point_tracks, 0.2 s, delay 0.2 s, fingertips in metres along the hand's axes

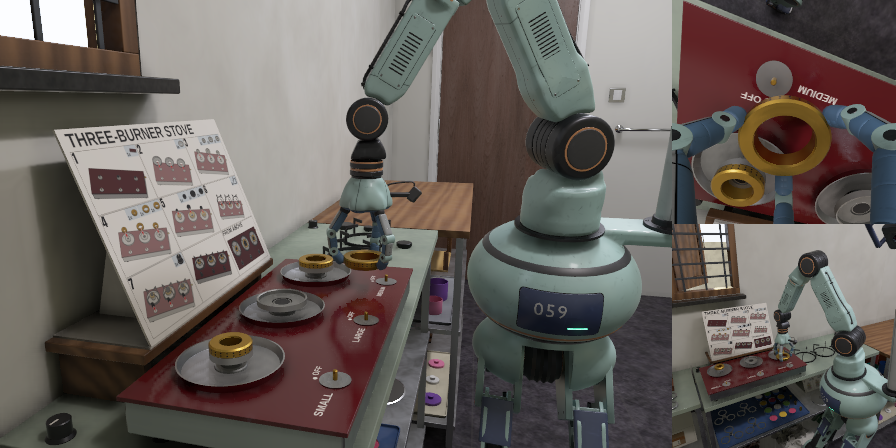R 55 59 986, 0 97 23, -42 21 -88, 75, tips 0 -45 146, 40 23 147, -41 23 146. Base. Camera 408, 0 -97 -23
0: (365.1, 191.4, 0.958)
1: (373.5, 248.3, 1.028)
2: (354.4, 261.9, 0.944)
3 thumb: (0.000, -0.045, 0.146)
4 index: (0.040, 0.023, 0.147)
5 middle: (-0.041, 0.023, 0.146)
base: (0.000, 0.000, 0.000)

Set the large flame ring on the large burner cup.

0: (325.4, 194.7, 0.886)
1: (335.3, 257.3, 0.949)
2: (314.9, 269.9, 0.877)
3 thumb: (0.000, -0.032, 0.144)
4 index: (0.023, 0.013, 0.143)
5 middle: (-0.023, 0.013, 0.143)
